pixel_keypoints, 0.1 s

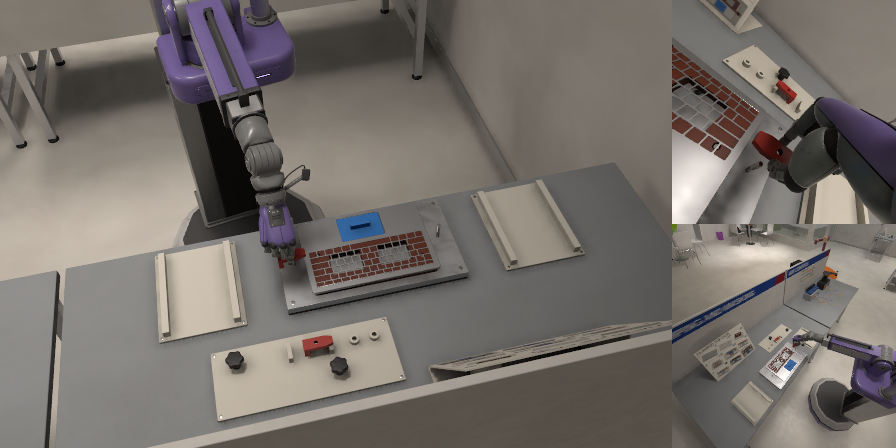R -108 70 1506, 4 65 76, 22 73 -64, 4, tips 16 28 122, 15 63 122, 7 32 71, -8 28 65, -17 31 57. Base. Camera 1283, -4 -65 -76

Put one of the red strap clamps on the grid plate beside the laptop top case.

R449485510453532508454540511t501514496i502486497m500501499r499500497l501500501 B500500500
